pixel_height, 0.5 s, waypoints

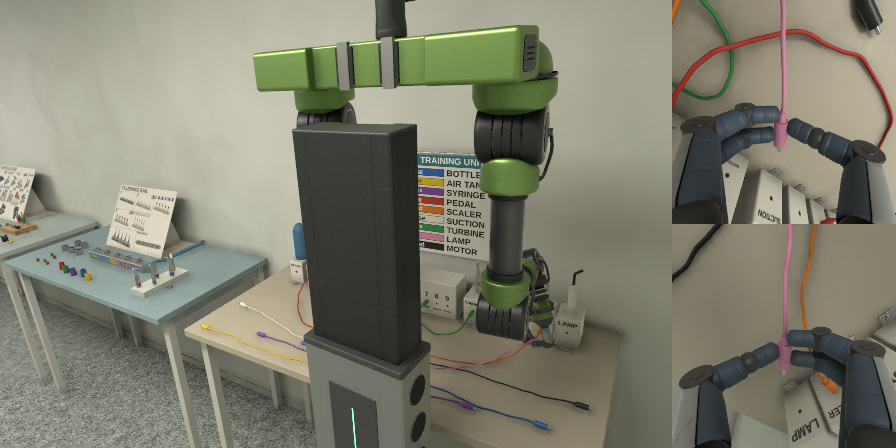R 484 799 1130, -6 99 12, -35 -13 93, 7, tips 0 -12 128, 12 11 130, -12 12 131. L 4 798 1434, -2 100 0, -99 -2 -14, 7, tips 0 11 128, 12 -12 130, -12 -15 130. Base. Camera 866, -3 33 94, 100 8 0

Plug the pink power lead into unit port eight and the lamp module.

R548342067493464495493t500505497i500495498m500495497 L387304069499542499493t500495497i500504497m500504498 B500500500
